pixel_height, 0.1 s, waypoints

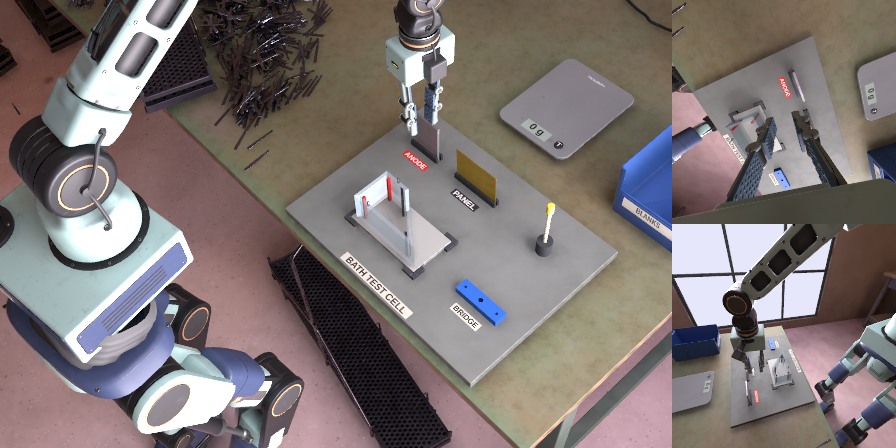R 41 1109 978, 0 100 -2, 84 1 55, 30. Camera 1290, -8 82 57, 100 9 0

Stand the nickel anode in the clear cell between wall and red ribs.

R426107152500487499500
